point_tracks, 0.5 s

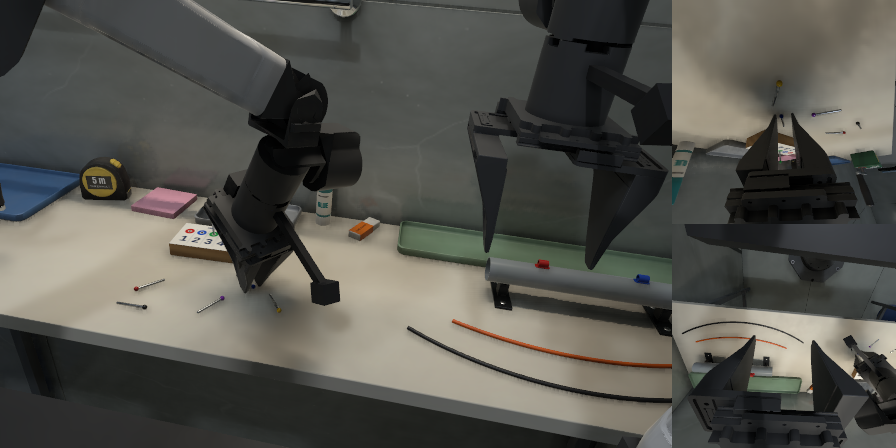R 158 16 368, -9 87 48, -98 -16 11, 75. L -106 74 608, -41 58 71, -71 29 -65, 19. Camera 382, 7 -87 -49
0: (593.9, 86.4, 0.310)
1: (604.2, 254.3, 0.362)
2: (477.2, 233.9, 0.373)
10: (283.5, 227.3, 0.524)
11: (238.9, 286.7, 0.596)
12: (264.3, 275.4, 0.621)

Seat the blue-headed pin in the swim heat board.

0: (593.6, 86.4, 0.311)
1: (604.1, 254.3, 0.363)
2: (477.2, 234.0, 0.373)
10: (280.0, 225.3, 0.523)
11: (241.6, 282.2, 0.601)
12: (254.6, 276.7, 0.614)
